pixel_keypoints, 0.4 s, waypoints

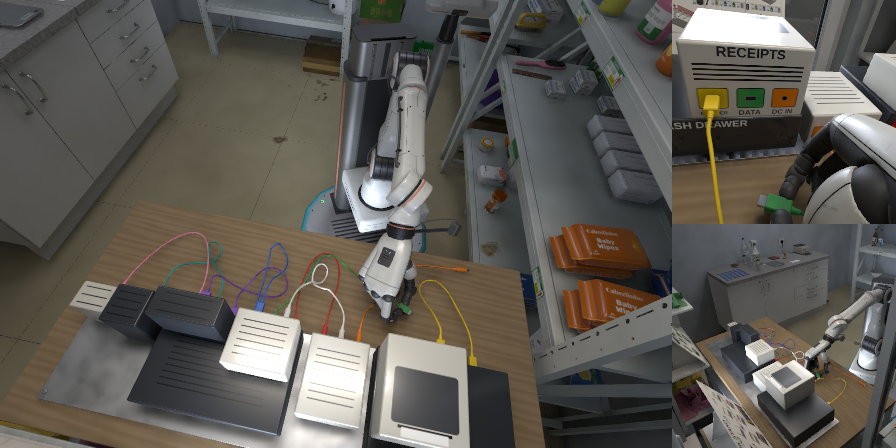R 161 209 814, 28 74 61, -65 61 -45, 1, tips 25 50 154, 27 82 156, 9 63 89, -14 60 80, -31 59 72. Base. Camera 810, 5 -57 -82

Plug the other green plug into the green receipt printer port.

R560567472566618468562622475t503520490i503482489m500502499r500502499l501500500 B500500500
